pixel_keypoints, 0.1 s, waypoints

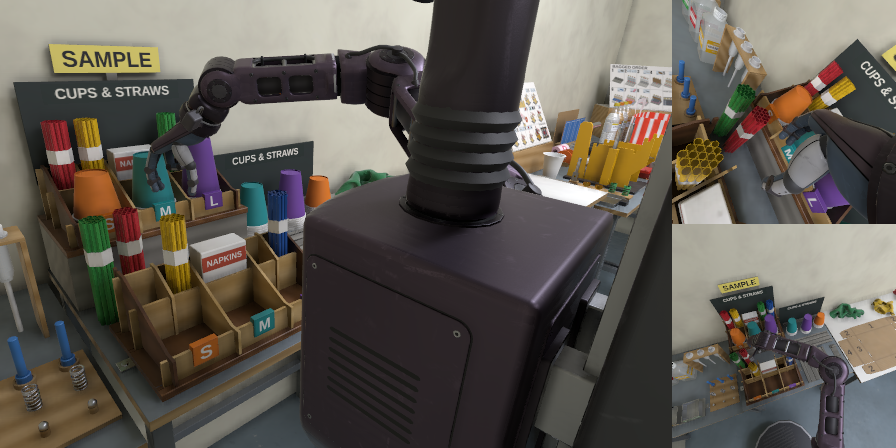R -278 -64 736, -4 92 39, -96 -14 24, 53, tips 12 6 104, 20 72 106, 5 72 105, -9 33 56, -18 33 50. Base. Camera 452, 5 -92 -39

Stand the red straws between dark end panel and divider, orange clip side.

R310345488339455489300446491t500500500i500501500m500500500r500500500l501500499 B500500500
